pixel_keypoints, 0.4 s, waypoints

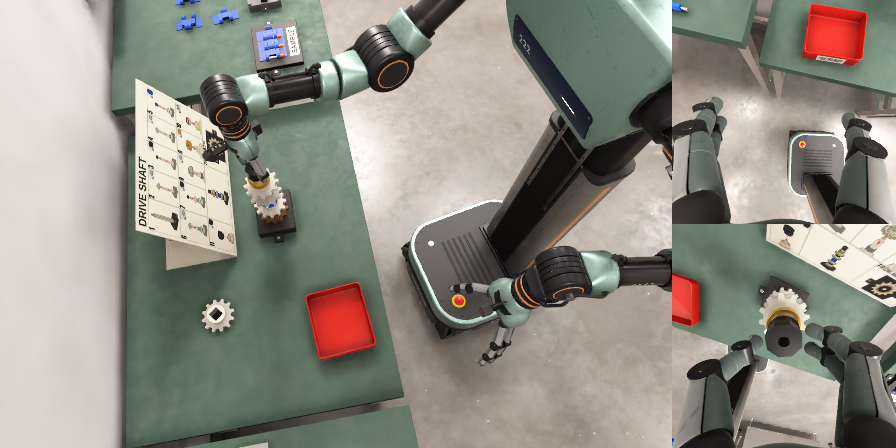R -183 -128 1039, 7 39 92, -59 -72 35, 47, tips 0 -33 146, 12 31 146, -12 31 146. L 271 199 931, -41 51 76, -34 -86 39, 126, tips 0 75 145, 12 -74 147, -12 -74 147. Base. Camera 1155, -7 -39 -92

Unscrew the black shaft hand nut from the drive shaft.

R404369500413431502422398499t500505500i500496500m500496501 L674612500 B500500500
